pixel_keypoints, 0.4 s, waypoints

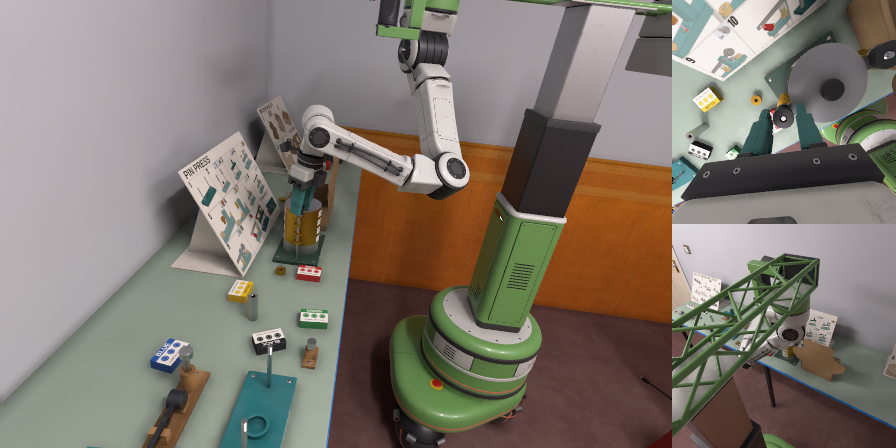R -92 -45 1021, -23 84 49, 47 -34 81, 34. Base. Camera 586, 10 -89 -44

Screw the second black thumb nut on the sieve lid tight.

R466407506461475514465471487
